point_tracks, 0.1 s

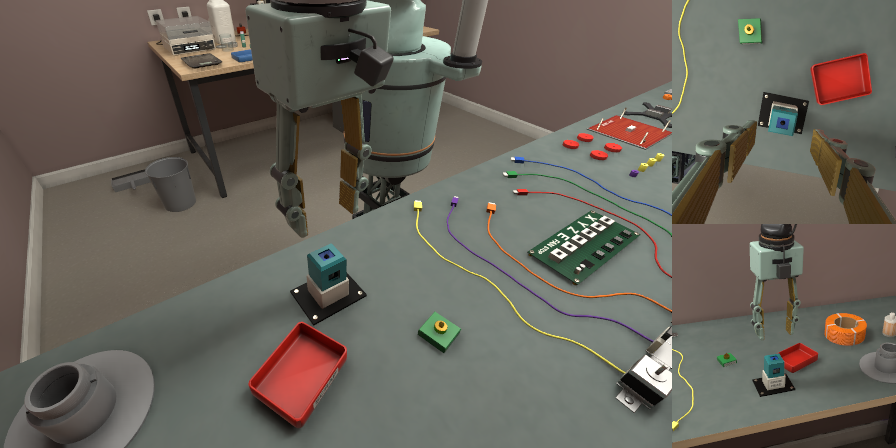R -17 -25 478, 0 76 65, -81 39 -45, 75. Camera 487, -1 -77 -64
0: (321.0, 124.2, 0.399)
1: (349.8, 193.3, 0.499)
2: (294.0, 218.0, 0.456)

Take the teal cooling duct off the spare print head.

0: (322.9, 126.1, 0.398)
1: (353.4, 196.1, 0.495)
2: (296.0, 220.0, 0.455)
